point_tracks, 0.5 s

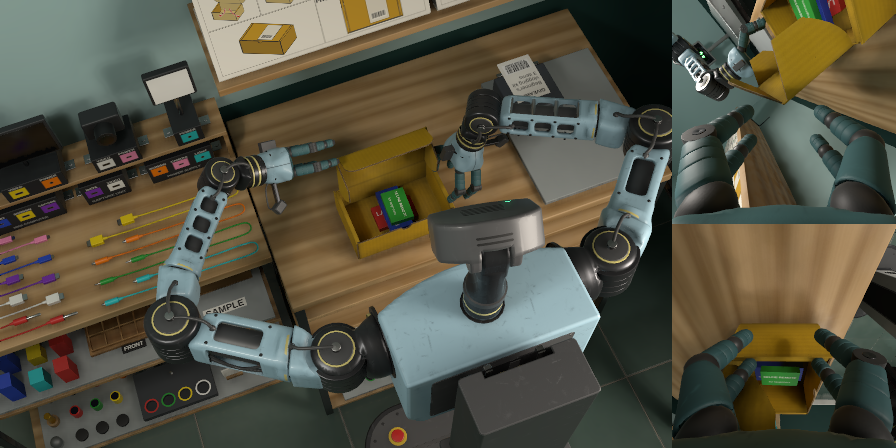R 241 -92 1841, -16 53 83, 35 82 -46, 63, tips 18 -40 131, 19 40 131, -19 40 131, -19 -40 131. L -32 -136 1728, 84 -25 49, -50 0 87, 62, tips 19 39 131, 19 -39 131, -19 -39 131, -19 39 131. Base. Camera 2504, -8 -47 -88
0: (467.0, 144.0, 1.742)
1: (442.3, 163.4, 1.860)
2: (458.8, 195.0, 1.822)
3: (0.018, -0.040, 0.131)
4: (0.019, 0.040, 0.131)
5: (-0.019, 0.040, 0.131)
6: (-0.019, -0.040, 0.131)
10: (265.1, 167.0, 1.670)
11: (308.8, 155.0, 1.764)
12: (329.1, 152.1, 1.693)
13: (0.019, 0.039, 0.131)
14: (0.019, -0.039, 0.131)
15: (-0.019, -0.039, 0.131)
16: (-0.019, 0.039, 0.131)
base: (0.000, 0.000, 0.000)

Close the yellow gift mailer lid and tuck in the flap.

0: (465.3, 147.0, 1.751)
1: (441.6, 166.1, 1.870)
2: (458.2, 197.6, 1.832)
4: (0.019, 0.039, 0.131)
5: (-0.019, 0.031, 0.131)
6: (-0.019, -0.035, 0.132)
10: (296.1, 162.1, 1.684)
11: (338.5, 151.3, 1.778)
12: (359.2, 147.1, 1.706)
15: (-0.019, -0.038, 0.131)
